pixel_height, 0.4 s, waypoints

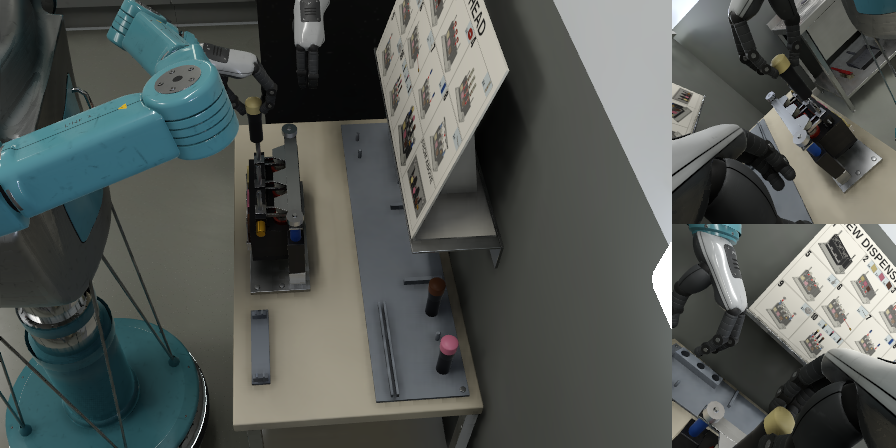R -122 805 921, 30 96 0, 96 -30 -1, 21, tips 15 28 124, 23 63 125, 6 64 125. L -38 857 1073, 0 100 0, -9 0 100, 42, tips 15 -18 124, 24 -75 126, 7 -75 125. Base. Camera 1075, 1 77 64, 100 -2 0

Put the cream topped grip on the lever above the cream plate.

R252107262500500500485t501520494i499491497m500490496 L306071218500500500501t500500500i500500500m500500500 B500500500
